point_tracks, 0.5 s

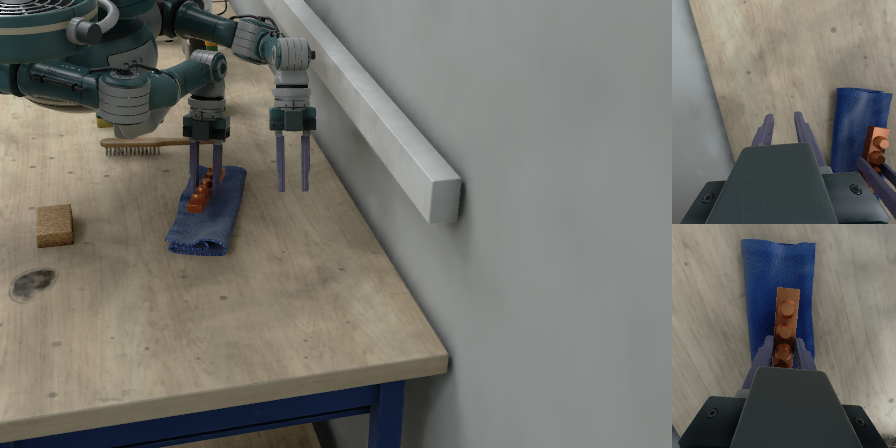R -248 -70 1742, -6 96 29, -99 -10 12, 30. L -76 -70 1637, 1 99 16, -99 2 -11, 30. Camera 848, 3 -87 -48
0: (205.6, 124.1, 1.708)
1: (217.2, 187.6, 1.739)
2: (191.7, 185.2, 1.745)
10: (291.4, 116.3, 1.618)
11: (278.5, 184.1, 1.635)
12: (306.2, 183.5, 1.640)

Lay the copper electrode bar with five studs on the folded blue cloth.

0: (206.3, 122.9, 1.707)
1: (210.5, 185.6, 1.741)
2: (200.1, 184.6, 1.744)
10: (291.7, 116.3, 1.618)
11: (278.7, 184.1, 1.634)
12: (306.5, 183.5, 1.639)
